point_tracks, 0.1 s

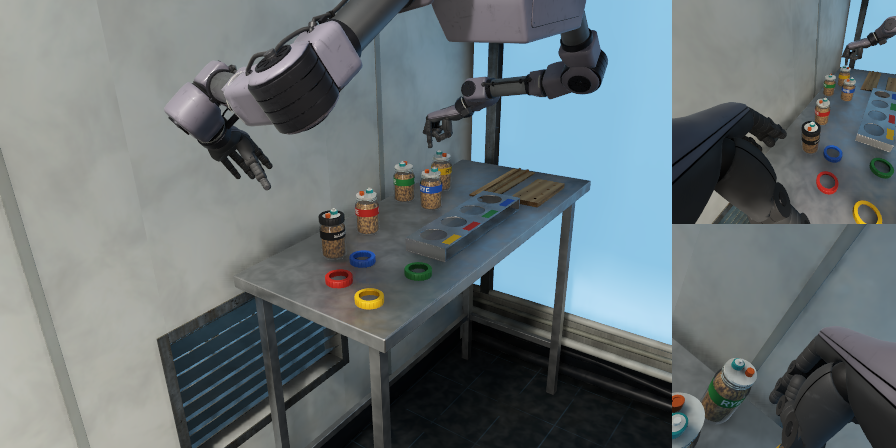R 295 -247 1823, -20 86 47, -83 -40 38, 0, tips 21 45 81, 20 47 124, 5 43 74, -11 40 66, -27 37 59. L -143 -98 1181, 55 74 39, 15 38 -91, 96, tips 15 12 123, 26 -105 124, 5 -106 125, -16 -106 122, -40 -102 103. Base. Camera 687, -7 -92 -39
0: (441.5, 105.9, 1.767)
1: (433.4, 144.1, 1.819)
2: (427.7, 141.8, 1.827)
3: (0.021, 0.045, 0.081)
4: (0.020, 0.047, 0.124)
5: (0.005, 0.043, 0.074)
6: (-0.011, 0.040, 0.066)
7: (-0.027, 0.037, 0.059)
10: (226.3, 126.2, 1.134)
11: (264.6, 183.4, 1.128)
12: (262.6, 165.8, 1.234)
13: (0.015, 0.012, 0.123)
14: (0.026, -0.105, 0.124)
15: (0.005, -0.106, 0.125)
16: (-0.016, -0.106, 0.122)
17: (-0.040, -0.102, 0.103)
base: (0.000, 0.000, 0.000)

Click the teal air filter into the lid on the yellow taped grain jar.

0: (444.9, 106.1, 1.810)
1: (436.9, 143.4, 1.862)
2: (431.3, 141.2, 1.870)
3: (0.021, 0.045, 0.080)
4: (0.021, 0.047, 0.125)
6: (-0.011, 0.039, 0.067)
10: (226.2, 126.1, 1.135)
11: (264.6, 183.2, 1.129)
12: (262.6, 165.7, 1.235)
